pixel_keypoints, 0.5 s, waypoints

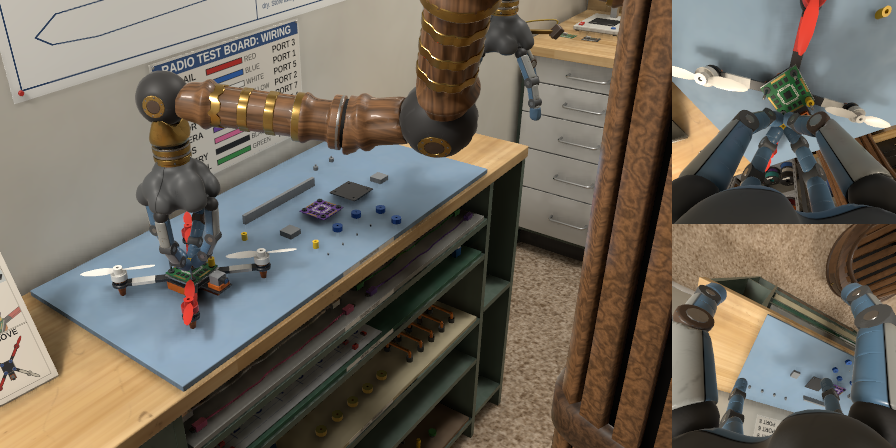R 343 -269 1546, 4 87 49, -83 30 -47, 195, tips 0 -110 179, 109 0 179, 0 109 179, -109 0 179. L -250 55 1233, 4 87 49, 34 -48 81, 6, tips 0 11 180, 13 -1 179, 0 -14 179, -13 0 179. Base. Camera 1598, -3 -87 -49

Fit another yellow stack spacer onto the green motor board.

L345472510358559508353568512t500499499i499500499m500501499r501500499 B500500500
